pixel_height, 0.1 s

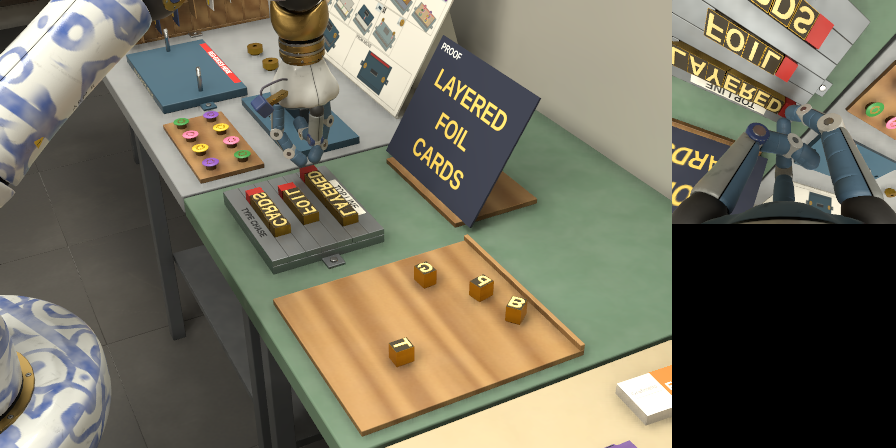R -65 640 1159, 0 100 0, -42 0 91, 16, tips 0 28 99, 9 5 147, -9 5 147. Base. Camera 689, -2 54 84, 100 4 0

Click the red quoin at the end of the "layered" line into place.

R308159044500500500501t500500501i500500500m499500500 B500500500
